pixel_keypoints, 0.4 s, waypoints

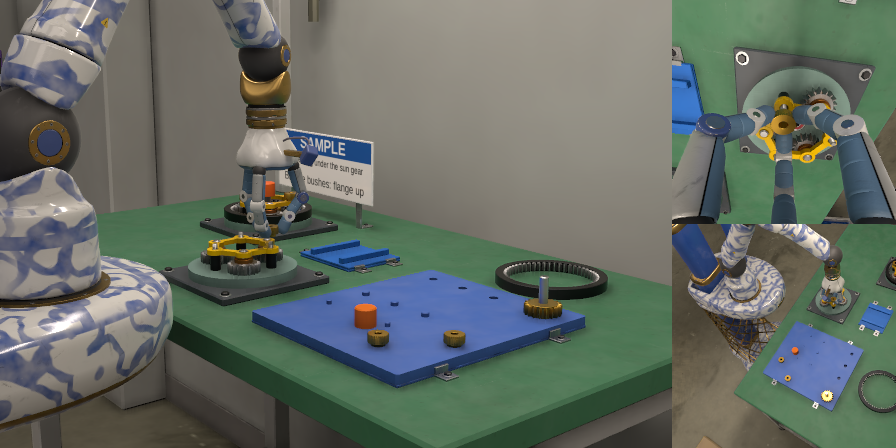R -100 3 1415, 1 98 22, -96 7 -26, 20, tips 0 -19 146, 15 9 146, -15 9 146. Base. Camera 1223, 0 -98 -22

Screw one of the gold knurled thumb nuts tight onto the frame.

R433387499442504500426506500t500512494i484490491m515490491 B500500500
